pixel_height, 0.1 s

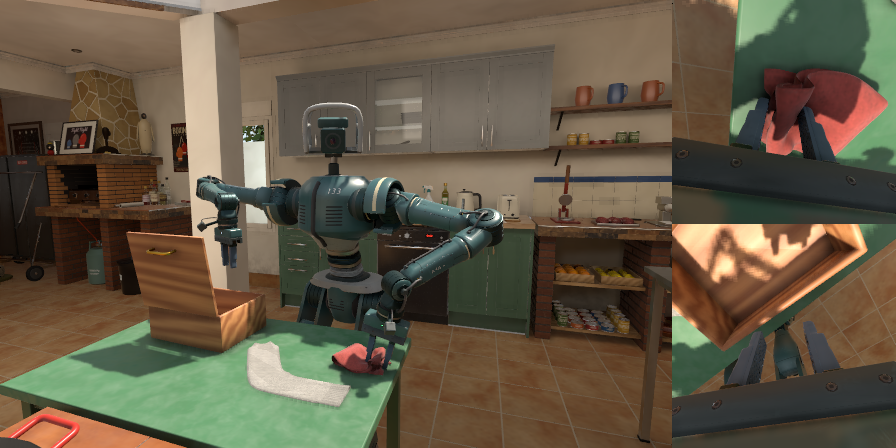R -366 296 1294, 0 100 0, -68 0 73, 43. L 100 478 951, -22 97 8, -91 -23 33, 35. Base. Camera 498, 0 13 99, 100 1 0

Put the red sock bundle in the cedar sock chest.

R228262202 L374359018502500505490 B500500500
